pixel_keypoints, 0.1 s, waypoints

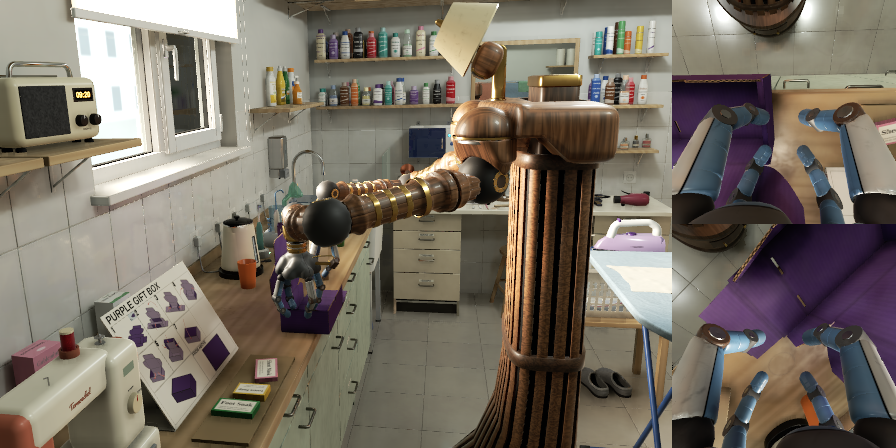R -88 163 2120, -21 98 4, -98 -21 6, 79, tips 0 -49 179, 49 0 179, 0 49 179, -49 0 179. L -107 251 1778, 3 97 26, 56 20 -81, 64, tips 0 42 179, 41 -1 179, 0 -42 179, -43 0 179. Base. Camera 1631, -3 -97 -23

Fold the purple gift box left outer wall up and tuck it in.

R481518500489571500459561500t500500500i500500500m500500500r499500500 L464561504474625500458610506t500506500i510499502m503489502r494500500 B500500500
